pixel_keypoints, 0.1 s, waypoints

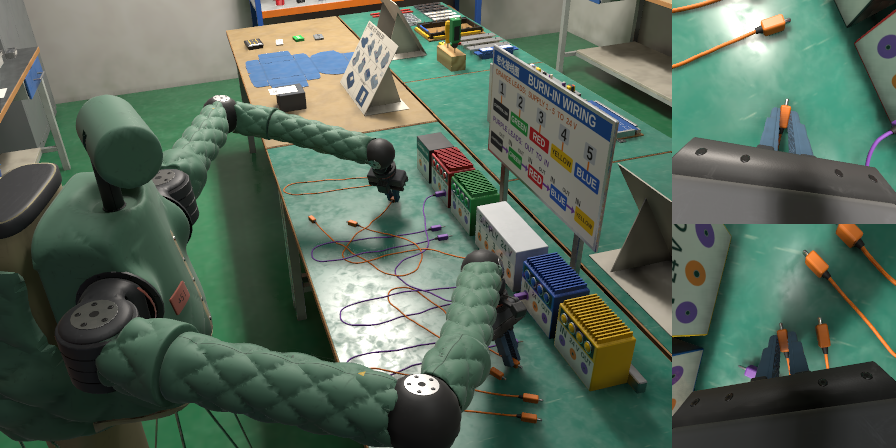R 376 288 1409, 34 92 19, -74 39 -54, 13. L 179 -84 2040, 26 56 79, 88 20 -43, 13. Camera 1024, -7 -85 -52

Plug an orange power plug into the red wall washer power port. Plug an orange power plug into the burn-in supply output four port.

R657620498675691496670698501 L548421499559457500553456497
